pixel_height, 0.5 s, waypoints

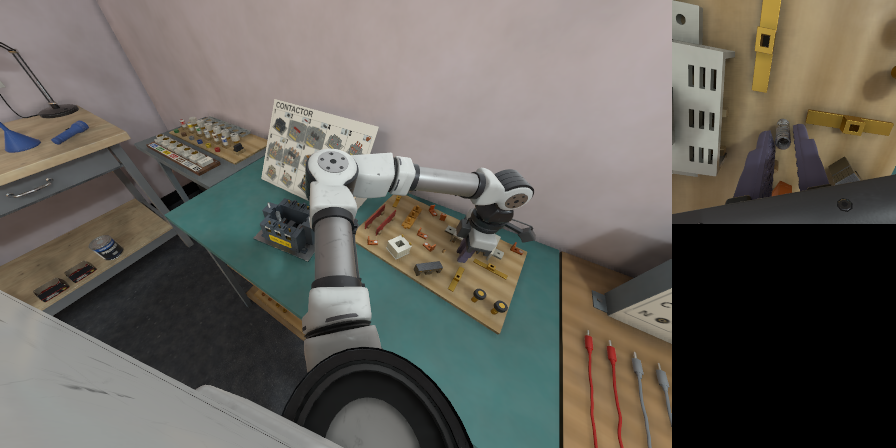R 349 509 361, 0 100 0, -29 0 -96, 19. Base. Head 20 47. Camera 551, 0 73 68, 100 0 0

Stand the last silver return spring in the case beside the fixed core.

R463251055500500500488 B500500500
